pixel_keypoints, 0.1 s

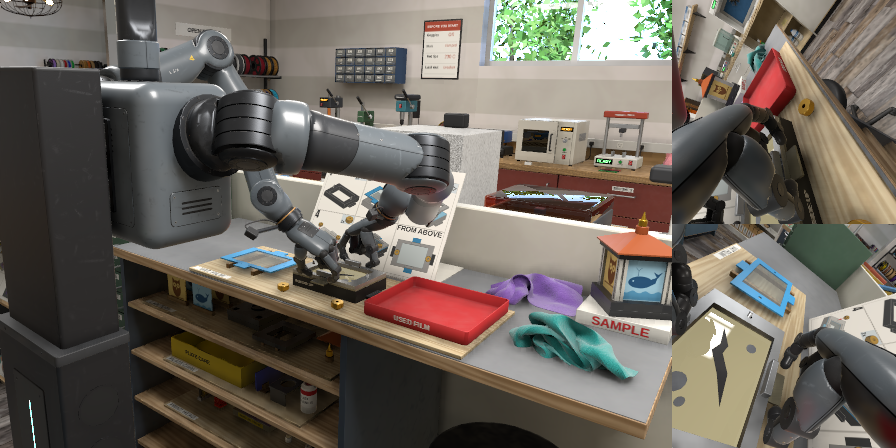R 57 98 1379, -4 97 24, -68 -20 71, 31, tips 17 14 114, 27 79 115, 6 44 74, -13 40 66. L -33 121 1267, 19 85 49, -87 -9 48, 28, tips 17 -16 110, 27 -77 112, 6 -44 74, -13 -40 65. Base. Camera 473, 2 -97 -24

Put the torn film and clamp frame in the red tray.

R524491501528564502516558499t500502499i500497497m500500501r500500500 L474516501475580502495584500t500502499i500498498m500500501r500500501 B500500500
